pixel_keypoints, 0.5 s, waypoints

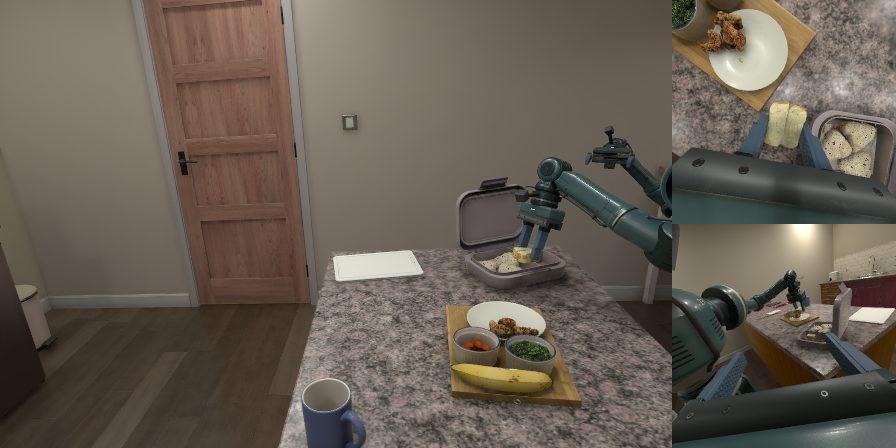R 922 -209 1486, -58 36 -73, -81 -15 57, 110. L 485 70 1105, -23 96 17, -22 -22 95, 42. Base. Camera 597, -7 -94 -32

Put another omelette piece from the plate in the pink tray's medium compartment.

R773394500 L711459582691518582705526593 B500500500
